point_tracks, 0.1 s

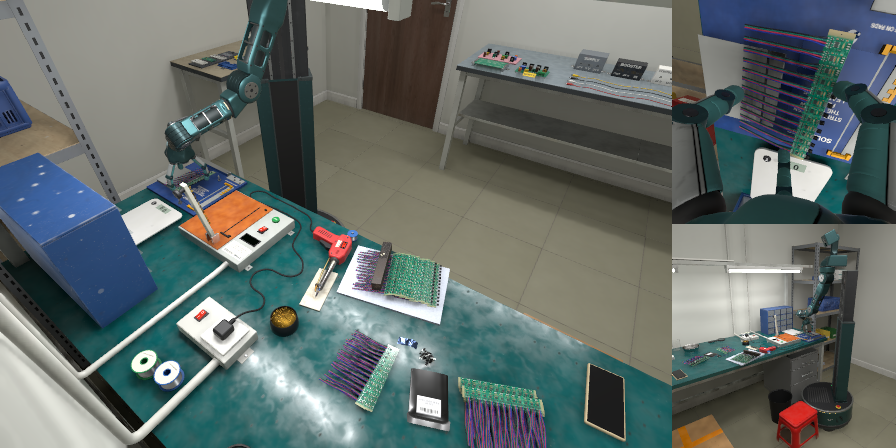R -550 -176 1324, -11 63 77, 56 68 -48, 115, tips 0 -60 153, 61 35 153, -59 34 154. Base. Camera 1560, 0 -75 -66
0: (178.1, 149.2, 1.232)
1: (178.8, 164.0, 1.356)
2: (192.0, 186.7, 1.292)
3: (0.000, -0.060, 0.153)
4: (0.061, 0.035, 0.153)
5: (-0.059, 0.034, 0.154)
base: (0.000, 0.000, 0.000)

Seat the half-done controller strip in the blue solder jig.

0: (184.4, 153.2, 1.214)
1: (185.4, 169.1, 1.335)
2: (197.5, 189.7, 1.277)
3: (0.000, -0.060, 0.154)
4: (0.048, 0.028, 0.154)
5: (-0.049, 0.028, 0.155)
